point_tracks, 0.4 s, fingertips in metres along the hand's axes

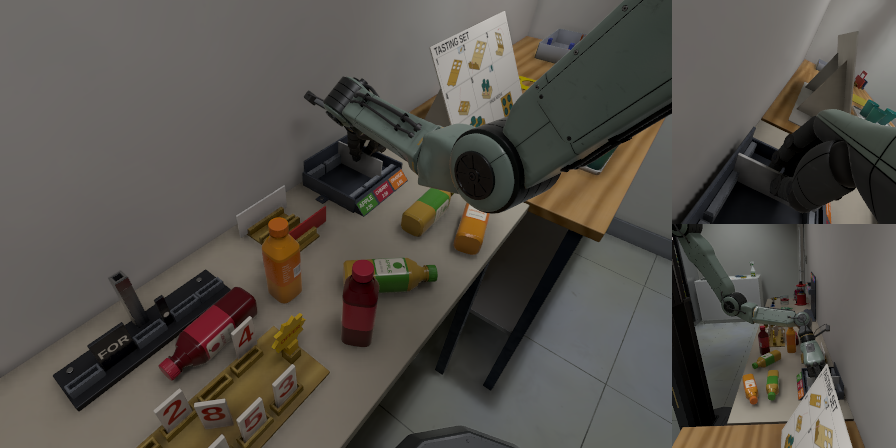R 58 -169 991, -13 57 81, 67 -55 50, 0, tips 22 48 148, 35 64 149, 10 64 149, -14 52 68. Base. Camera 606, 2 -74 -68
0: (369.3, 114.3, 0.893)
1: (356.5, 155.1, 0.986)
2: (361.8, 151.2, 0.996)
3 thumb: (0.022, 0.048, 0.148)
4 index: (0.035, 0.064, 0.149)
5 middle: (0.010, 0.064, 0.149)
6 ring: (-0.014, 0.052, 0.068)
base: (0.000, 0.000, 0.000)

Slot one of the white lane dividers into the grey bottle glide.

0: (368.7, 116.2, 0.897)
1: (356.1, 156.8, 0.989)
2: (361.3, 152.9, 0.999)
3 thumb: (0.022, 0.047, 0.148)
4 index: (0.034, 0.064, 0.149)
5 middle: (0.010, 0.065, 0.149)
